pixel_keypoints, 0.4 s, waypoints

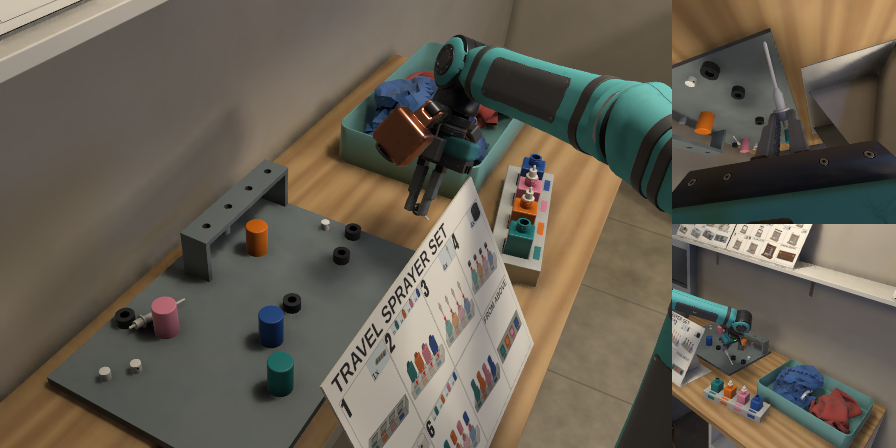R 129 -29 1115, -32 93 20, 84 38 -39, 12. Base. Camera 824, 5 -77 -63

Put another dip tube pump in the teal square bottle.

R689368520631441499643454495 B500500500
